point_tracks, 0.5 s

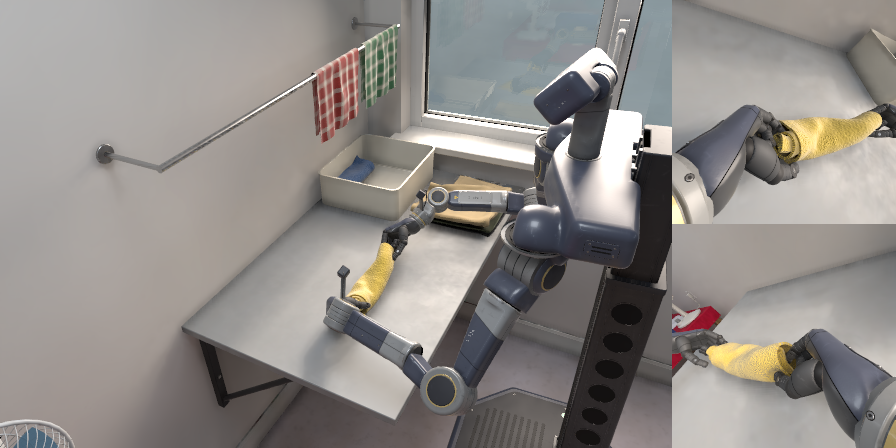R 167 99 1630, -21 89 -40, -91 -3 41, 0, tips 17 38 123, 16 58 124, 6 45 63, -10 43 56, -22 42 51. L 56 220 1468, 64 9 77, 77 -3 -64, 33, tips 15 -14 124, 15 -80 125, 6 -44 75, -10 -40 66, -21 -39 60. Base. Camera 1808, -7 -83 -56
0: (396.7, 220.5, 1.678)
1: (393.3, 255.8, 1.626)
2: (387.0, 255.4, 1.634)
3: (0.017, 0.038, 0.123)
4: (0.016, 0.058, 0.124)
5: (0.006, 0.045, 0.063)
6: (-0.010, 0.043, 0.056)
7: (-0.022, 0.042, 0.051)
10: (327.3, 304.3, 1.376)
11: (363.4, 303.9, 1.452)
12: (348.1, 302.7, 1.485)
13: (0.015, -0.014, 0.124)
14: (0.015, -0.080, 0.125)
15: (0.006, -0.044, 0.075)
16: (-0.010, -0.040, 0.066)
17: (-0.021, -0.039, 0.060)
base: (0.000, 0.000, 0.000)

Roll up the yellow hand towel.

3: (0.017, 0.044, 0.121)
4: (0.017, 0.052, 0.122)
6: (-0.011, 0.043, 0.056)
7: (-0.021, 0.041, 0.051)
10: (321.1, 307.4, 1.343)
11: (357.7, 307.3, 1.421)
12: (341.1, 308.0, 1.454)
13: (0.015, -0.012, 0.124)
14: (0.015, -0.081, 0.125)
15: (0.006, -0.043, 0.074)
